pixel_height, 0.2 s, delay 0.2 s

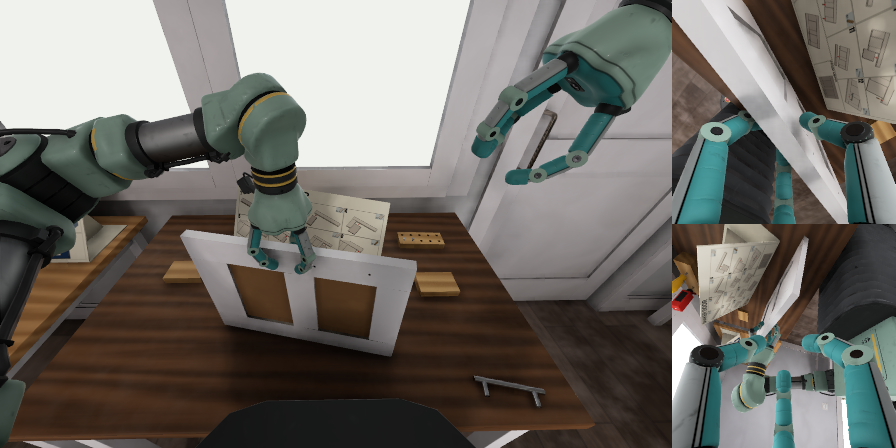R 193 122 289, -57 82 -1, -16 -12 -98, 46, tips 0 -31 147, 27 15 147, -27 15 147. L -84 324 312, 0 100 0, 20 0 98, 38, tips 0 28 147, 23 -13 147, -23 -14 147. Base. Head -1 38. Camera 601, 0 62 79, 100 0 0

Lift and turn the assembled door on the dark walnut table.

R496154479500500500501t500499499i500500500m500500500 L288257277500500500474t500491500i493504500m507505500 B500500500
